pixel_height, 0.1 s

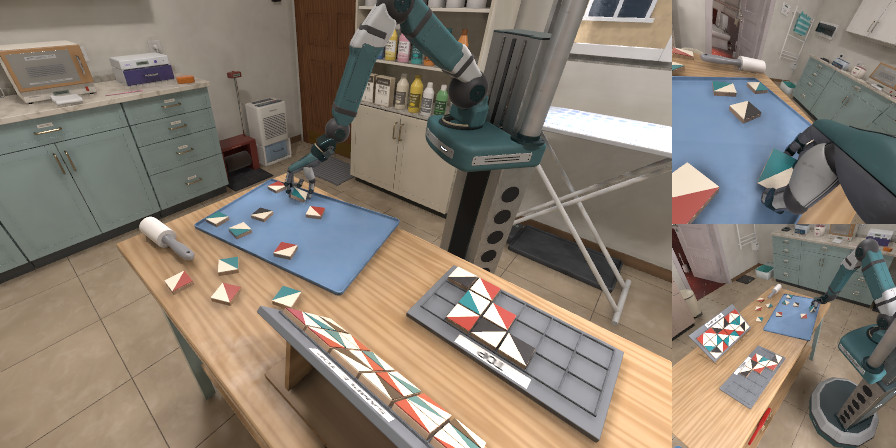R -122 533 917, -5 95 -30, -98 0 18, 28, tips 15 17 124, 15 76 125, 6 44 74. Base. Camera 554, 0 58 82, 100 1 0

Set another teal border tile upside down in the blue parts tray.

R299193022489512503498t500503500i500498500m500500500 B500500500
